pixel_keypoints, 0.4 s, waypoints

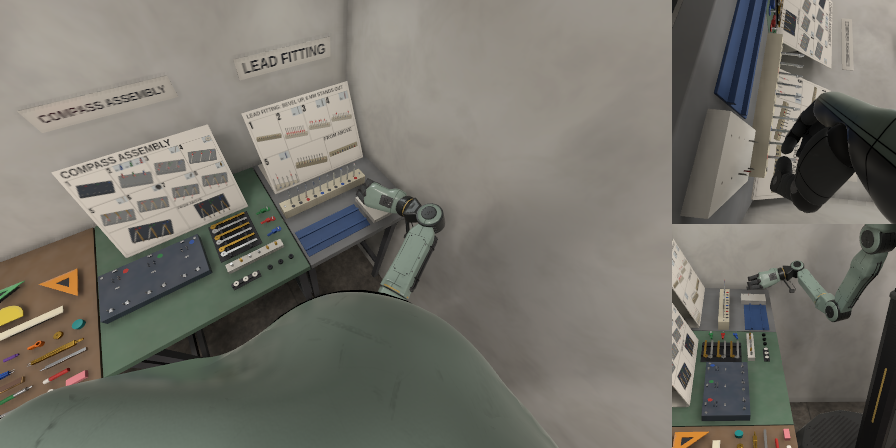R 128 -121 876, -7 -45 89, -97 -16 -16, 0, tips 22 43 128, 24 69 131, 8 52 90, -13 48 79. Base. Head 14 56. Camera 1531, 0 -56 -83

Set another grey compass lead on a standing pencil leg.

R547489552545459528538457526t500500500i500500500m500500500r500500499 B500500500
